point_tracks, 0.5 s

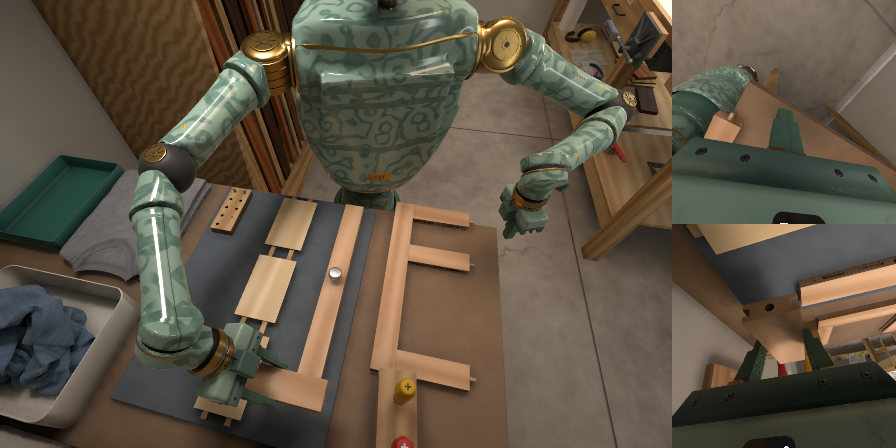R -107 272 586, 58 59 57, 23 -79 57, 50. L 423 22 837, 8 60 79, 13 78 -61, 0. Base. Camera 1569, -3 -60 -80
0: (218.6, 356.0, 0.518)
1: (265.6, 403.8, 0.566)
2: (279.4, 360.9, 0.606)
10: (525.9, 199.8, 0.742)
11: (509.8, 235.3, 0.831)
12: (506.2, 228.8, 0.843)
base: (0.000, 0.000, 0.000)

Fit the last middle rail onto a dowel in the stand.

0: (217.4, 355.3, 0.514)
1: (266.0, 400.2, 0.565)
2: (277.9, 363.3, 0.599)
10: (526.8, 199.1, 0.739)
11: (510.5, 234.7, 0.828)
12: (506.9, 228.1, 0.840)
